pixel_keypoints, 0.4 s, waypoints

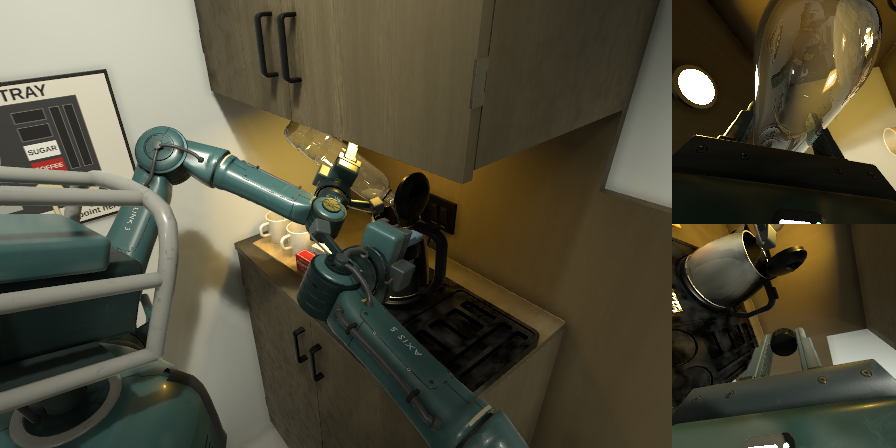R 113 38 641, 58 -16 80, 25 -90 -36, 32. L 19 -138 891, 18 -62 76, -41 66 63, 66. Base. Camera 629, -5 -87 -49

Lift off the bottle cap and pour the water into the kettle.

R532564500568552497576518503 L498449500501422498516381502
